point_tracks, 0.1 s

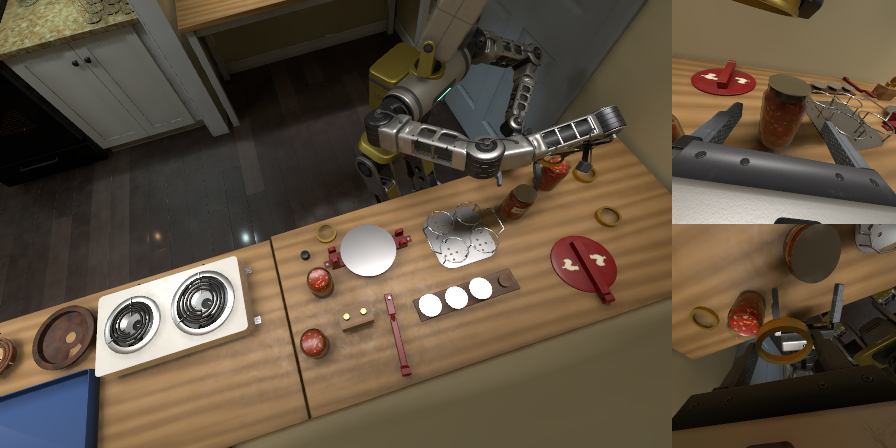R 651 -207 955, 5 16 99, -99 15 3, 73. L 609 -139 1055, -3 97 -24, -99 -1 10, 110. Base. Camera 1030, -9 -44 -89
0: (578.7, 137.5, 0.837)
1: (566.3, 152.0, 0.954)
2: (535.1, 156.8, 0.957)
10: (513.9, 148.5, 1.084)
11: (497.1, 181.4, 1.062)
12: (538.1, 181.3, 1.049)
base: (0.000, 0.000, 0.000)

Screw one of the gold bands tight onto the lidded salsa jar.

0: (569.0, 149.5, 0.830)
1: (551.2, 161.3, 0.951)
2: (527.6, 170.1, 0.945)
